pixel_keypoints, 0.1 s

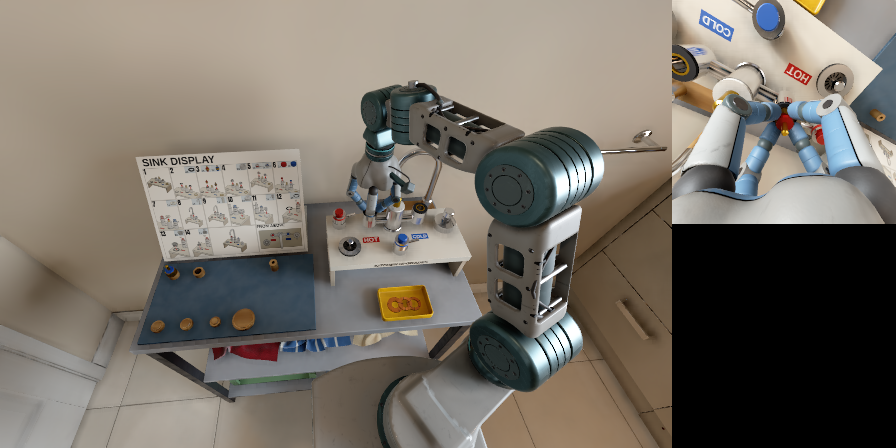R 90 -46 731, 0 64 77, -98 -15 12, 18, tips 0 -18 156, 20 0 157, 0 19 157, -19 0 157. Base. Head -5 50. Camera 722, 0 -64 -77

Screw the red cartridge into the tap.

R539415499537474496530468502t500521487i466500477m500465476r534500477 B500500500
